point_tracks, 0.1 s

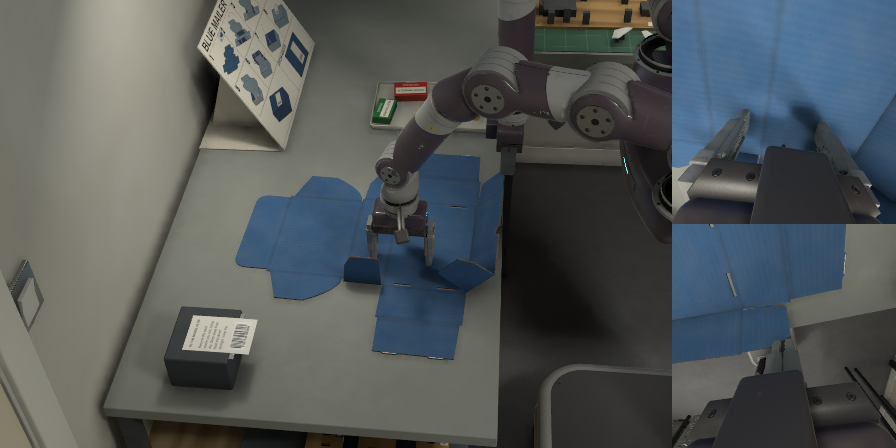R 340 -114 1925, 6 73 68, 16 -68 71, 5. L 124 58 1835, 7 73 68, 98 8 -18, 94. Base. Camera 1321, -7 -73 -68
0: (510.3, 117.0, 1.843)
1: (506.3, 169.5, 1.916)
2: (506.8, 161.3, 1.934)
10: (398.8, 206.7, 1.753)
11: (430.6, 255.9, 1.824)
12: (370.9, 251.0, 1.845)
base: (0.000, 0.000, 0.000)

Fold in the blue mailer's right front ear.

0: (509.0, 116.8, 1.843)
1: (505.6, 169.3, 1.916)
2: (506.1, 161.2, 1.934)
10: (397.7, 207.6, 1.755)
11: (429.2, 256.5, 1.828)
12: (369.6, 251.5, 1.848)
